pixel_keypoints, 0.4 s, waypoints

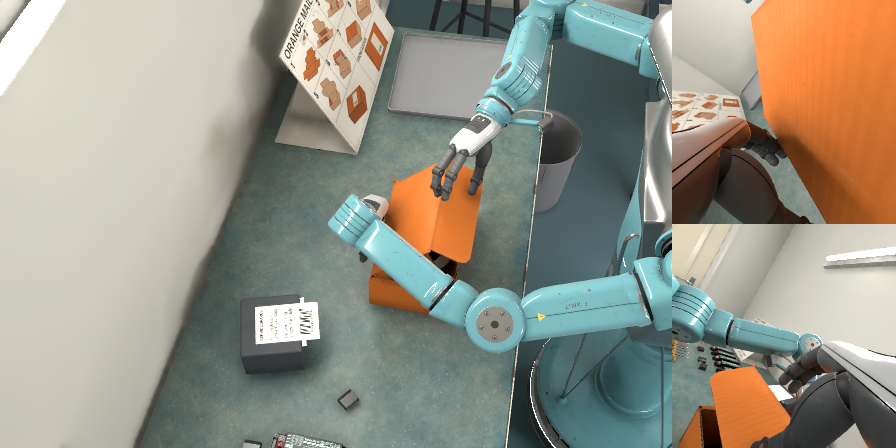R 220 -61 1408, -21 91 37, -73 11 -68, 68, tips 15 5 125, 21 88 126, 4 88 125. L 68 24 1519, -4 55 83, -30 79 -54, 79, tips 15 0 125, 21 -93 126, 4 -94 125. Base. Camera 2114, -5 -59 -80

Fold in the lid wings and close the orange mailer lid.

R630367517628457517596463516t499499500m500500500 L539464500527546501540489499t500500500i500500500m500500500 B500500500
